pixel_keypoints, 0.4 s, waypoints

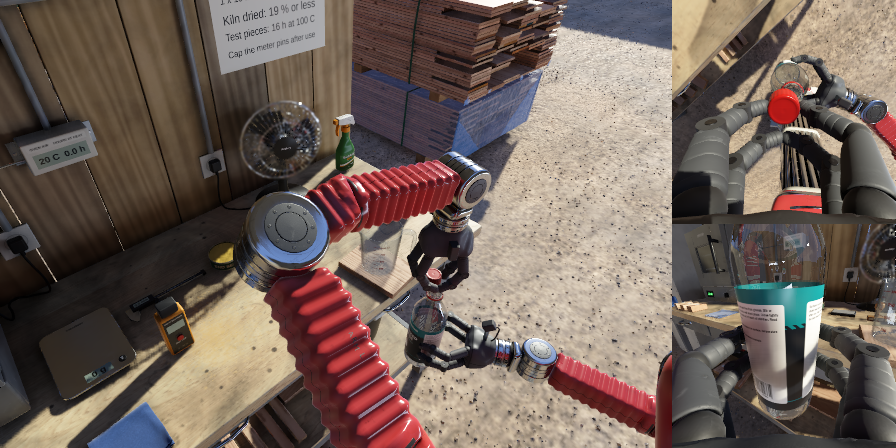R 207 256 969, -96 -17 21, 27 -60 75, 64, tips 18 -42 146, 18 38 146, -18 39 146, -18 -41 146. L 195 111 826, -1 77 64, 100 -4 6, 28, tips 18 21 147, 18 -23 146, -18 -7 142, -18 5 142. Camera 1822, 0 -77 -64

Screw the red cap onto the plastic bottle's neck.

R642683500586684506591648494t500518497i500471493m500470493r500532493 L611520505608586505592588505t500481493i500526490m500509495r500492495
